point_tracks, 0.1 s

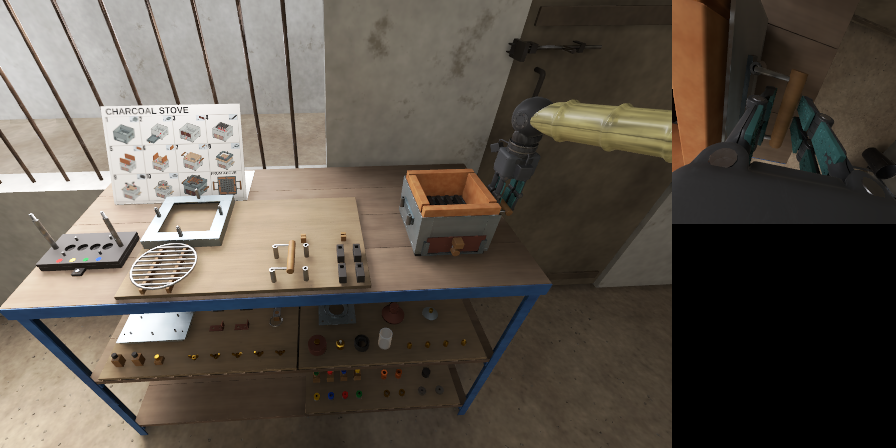R 448 -64 879, 1 77 64, 100 -5 4, 31. Base. Head -9 39. Camera 617, 0 -77 -64
0: (515.5, 160.1, 0.802)
1: (491.1, 199.9, 0.878)
2: (509.3, 199.2, 0.880)
base: (0.000, 0.000, 0.000)
head: (-0.151, 0.689)

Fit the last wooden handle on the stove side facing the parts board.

0: (517.5, 156.1, 0.794)
1: (492.7, 196.7, 0.870)
2: (511.1, 195.9, 0.872)
head: (-0.148, 0.689)
